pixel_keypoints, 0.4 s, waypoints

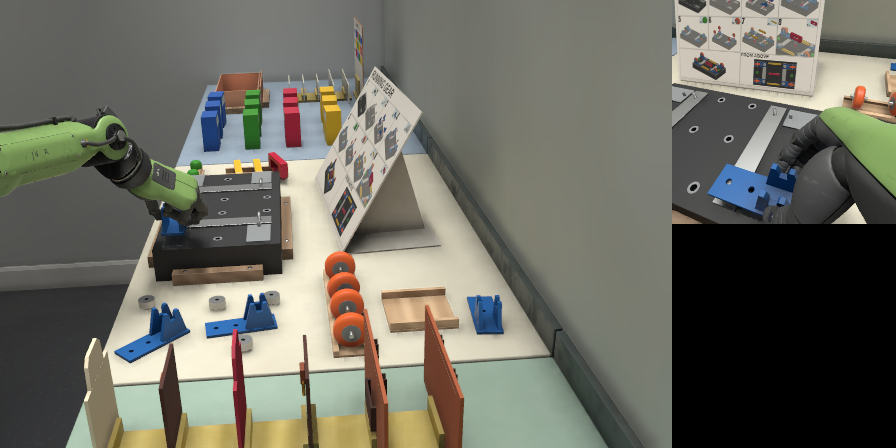R -269 -15 1221, -18 56 81, 98 5 18, 29, tips 15 25 124, 24 69 125, 7 69 125, -10 42 56. Base. Camera 566, -3 -92 -39

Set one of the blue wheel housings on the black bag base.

R339429504328494505349495502t501509498i500496499m500494498r500499500 B500500500
